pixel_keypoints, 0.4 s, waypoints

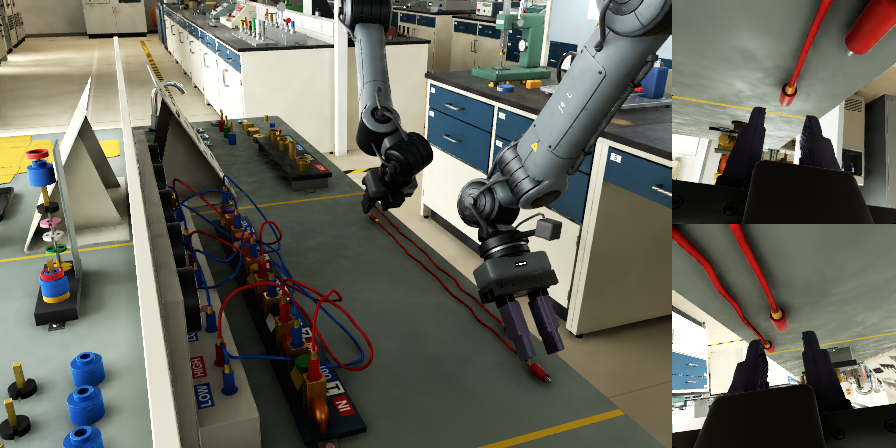R 84 -41 1289, -23 39 89, -95 13 -30, 32. L 267 161 801, 23 91 -35, 95 -13 30, 32. Base. Camera 493, 0 -92 -39

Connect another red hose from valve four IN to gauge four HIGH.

R556430500550467499527472500 L671554500717674502684686501 B500500500
